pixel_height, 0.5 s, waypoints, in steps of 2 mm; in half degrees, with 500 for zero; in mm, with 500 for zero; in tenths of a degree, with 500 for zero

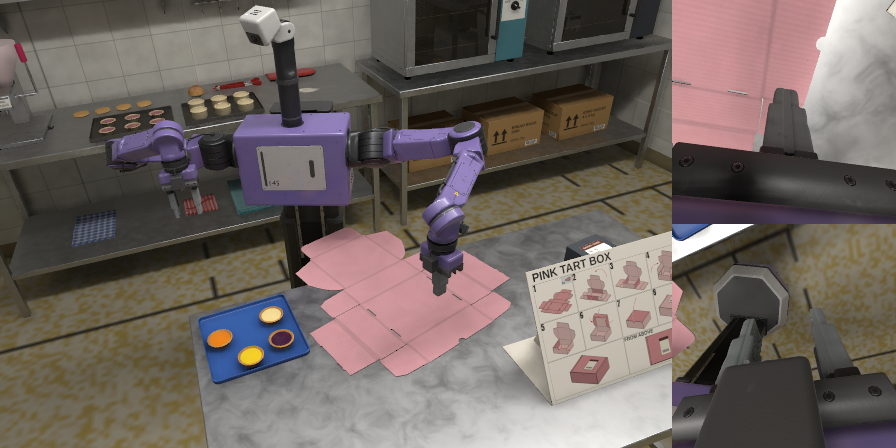R -461 736 1272, 7 99 -13, -99 5 -16, 50. L 196 842 1006, 0 100 1, 59 0 -81, 0. Base. Camera 1838, -4 54 84, 100 7 0

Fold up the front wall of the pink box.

R257240512481464490500 L447303483500500500500 B500500500
